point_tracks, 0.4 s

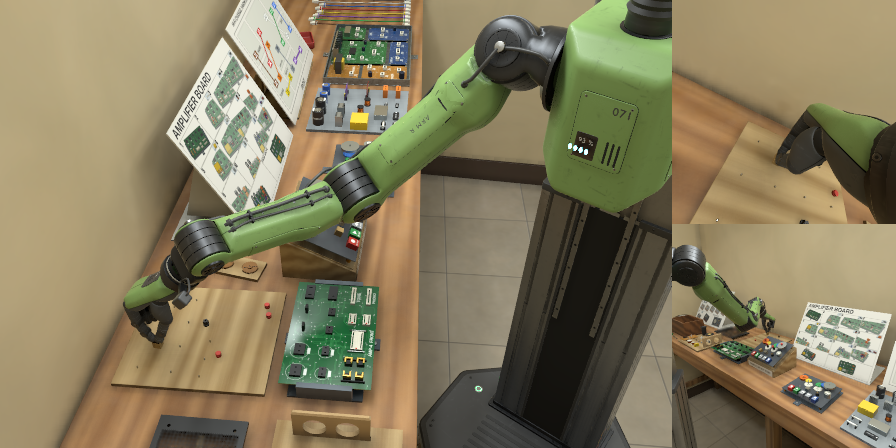R -307 190 1101, 1 81 58, -98 -12 18, 0, tips 15 41 123, 16 53 125, 7 45 63, -10 42 56. Base. Camera 894, -2 -77 -64
0: (141.7, 280.8, 1.031)
1: (159.8, 335.5, 1.099)
2: (148.9, 333.6, 1.103)
3: (0.015, 0.041, 0.123)
4: (0.016, 0.053, 0.125)
5: (0.007, 0.045, 0.063)
6: (-0.010, 0.042, 0.056)
base: (0.000, 0.000, 0.000)

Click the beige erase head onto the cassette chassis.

0: (138.5, 266.7, 1.006)
1: (157.1, 323.6, 1.074)
2: (146.2, 321.5, 1.078)
3: (0.016, 0.050, 0.120)
4: (0.018, 0.045, 0.121)
